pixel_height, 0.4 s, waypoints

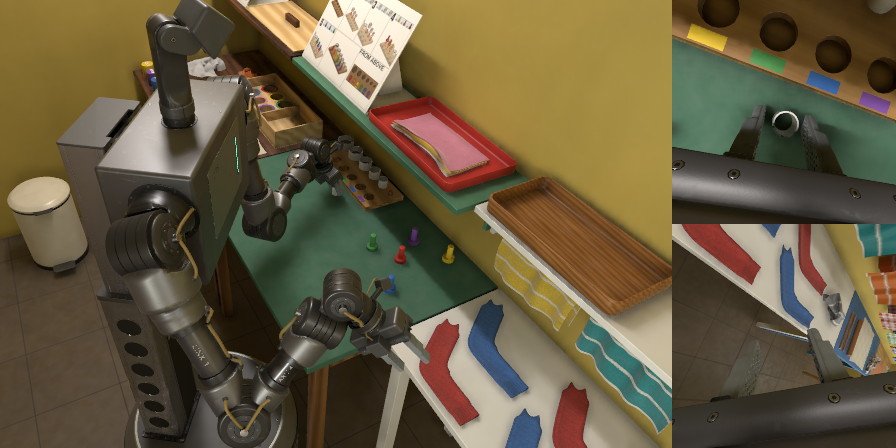R 188 885 624, 68 72 -14, 70 -69 -15, 50. L 53 1132 1487, 34 91 25, 58 0 -82, 40. Base. Camera 1155, 3 66 75, 100 -5 0

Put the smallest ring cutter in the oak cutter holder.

L335187022500500500497 B500500500
